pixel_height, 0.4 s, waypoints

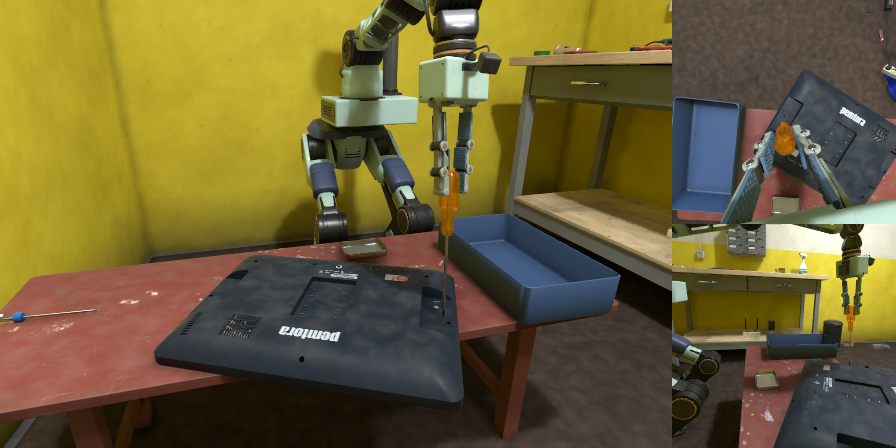R 184 172 643, 2 99 -15, -83 -7 -55, 32. Camera 443, 0 36 93, 100 1 0

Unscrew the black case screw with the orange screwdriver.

R451181270500499500468
